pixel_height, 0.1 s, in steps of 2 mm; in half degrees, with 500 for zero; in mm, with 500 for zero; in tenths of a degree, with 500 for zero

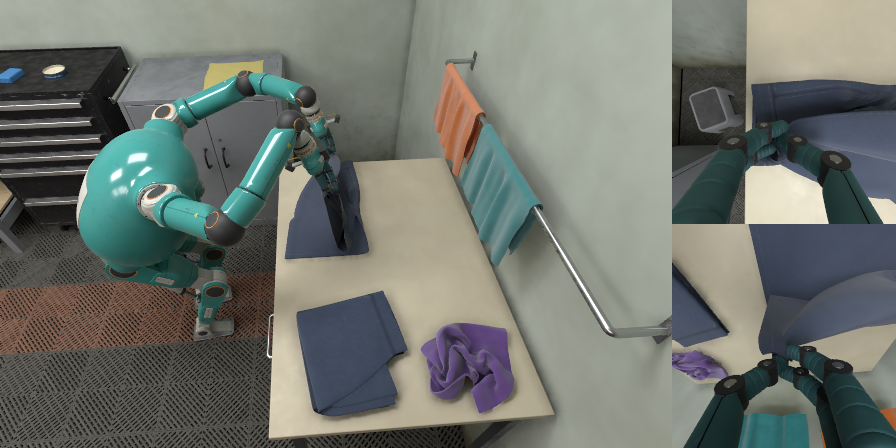R -16 742 820, 42 91 1, -1 0 100, 0, tips 0 -4 145, 12 7 148, -12 -1 146. L -24 877 1181, 34 94 0, 1 -1 -100, 0, tips 0 0 144, 12 -4 147, -12 -15 144. Base. Camera 1802, 0 74 67, 100 0 0

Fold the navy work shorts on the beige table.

R338183535500497497500t500522487i500478489m500485492 L333146469500498500500t500482488i500519490m500510496 B500500500
